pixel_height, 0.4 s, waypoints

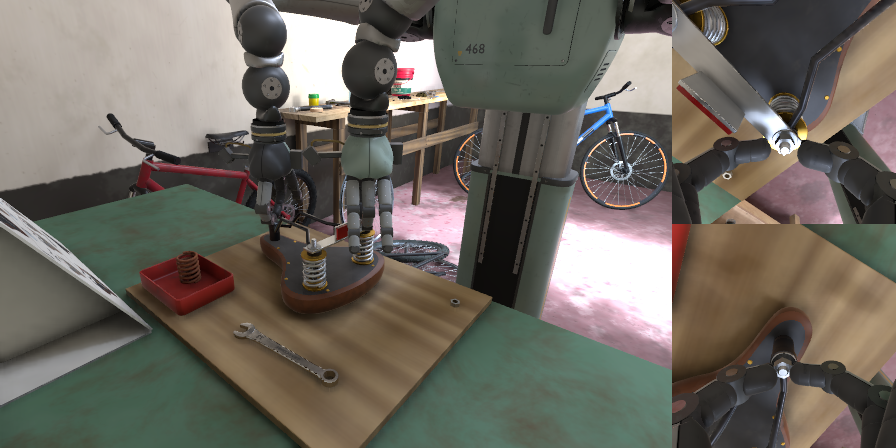R -115 280 666, -1 100 0, 17 1 99, 8, tips 0 -14 129, 23 98 133, 0 12 131, -23 98 133. L 47 252 582, 0 100 1, -2 -1 100, 18, tips 0 19 129, 23 -99 132, 0 -17 131, -23 -102 130. Base. Camera 368, 0 40 92, 100 0 0

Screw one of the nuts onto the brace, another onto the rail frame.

R273219087500500500492t500501498i500499500m500494497r500499500 L363222116500444500496t500498500i500497497m500503499r500500500 B500500500
